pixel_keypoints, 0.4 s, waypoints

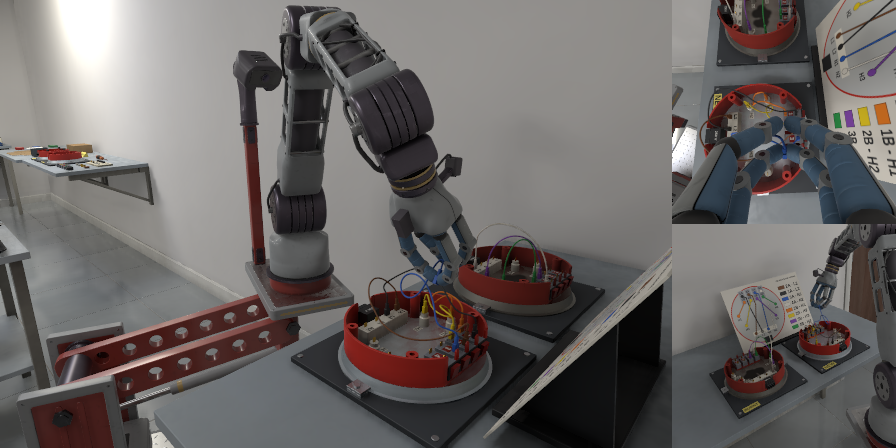R 156 61 641, 37 75 55, 68 19 -71, 0, tips 18 -8 147, 18 8 147, -18 8 147, -18 -7 147. Base. Camera 414, -2 -96 -27

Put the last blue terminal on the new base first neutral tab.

R557482514584546533598553530t500500500i500500500m500445443r500554444 B500500500
